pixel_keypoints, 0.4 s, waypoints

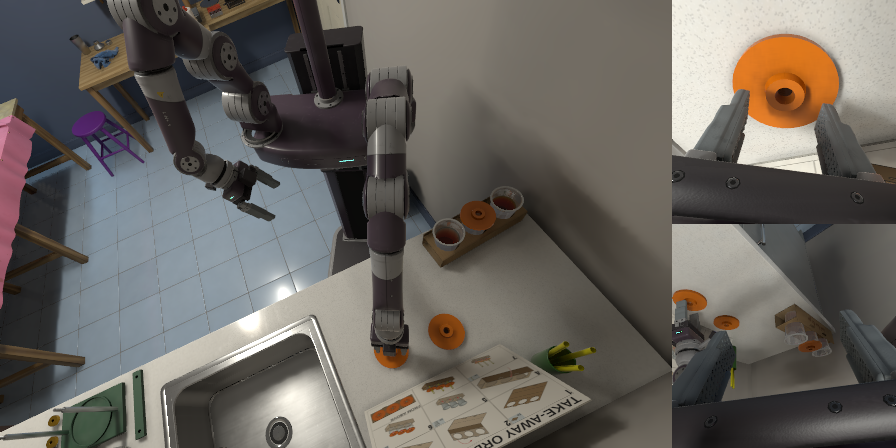R -173 -64 838, 68 38 63, 3 -87 49, 94. L 154 349 884, 16 63 76, 98 0 -21, 60. Base. Camera 998, -18 -49 -85

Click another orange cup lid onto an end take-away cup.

R395431500 L553664522568689520540685519 B500500500
